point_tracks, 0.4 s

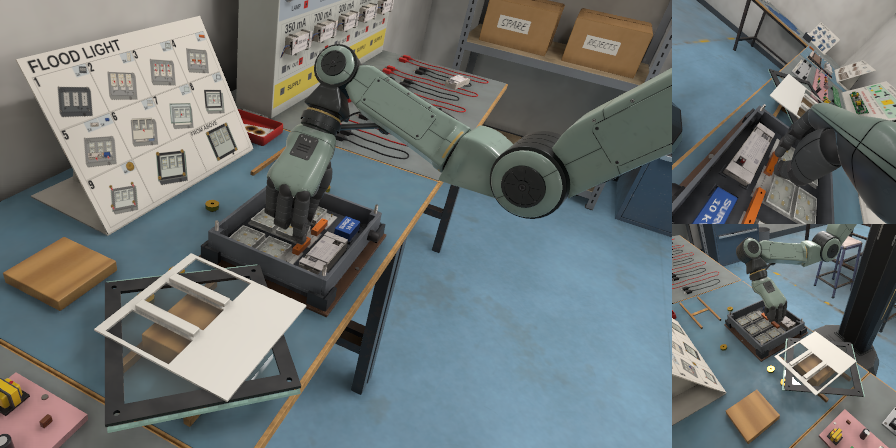R -58 9 883, -13 81 57, -43 47 -77, 0, tips 16 43 149, 27 68 150, 8 53 89, -13 49 79. Base. Camera 576, 13 -81 -57
0: (307.0, 165.0, 0.815)
1: (302.8, 225.6, 0.891)
2: (297.0, 231.4, 0.876)
3: (0.016, 0.043, 0.149)
4: (0.027, 0.068, 0.150)
5: (0.008, 0.053, 0.089)
6: (-0.013, 0.049, 0.079)
base: (0.000, 0.000, 0.000)

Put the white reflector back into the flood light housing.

0: (307.8, 163.9, 0.814)
1: (303.4, 224.7, 0.890)
2: (297.6, 230.5, 0.874)
3: (0.022, 0.043, 0.149)
5: (0.008, 0.052, 0.089)
6: (-0.013, 0.048, 0.079)
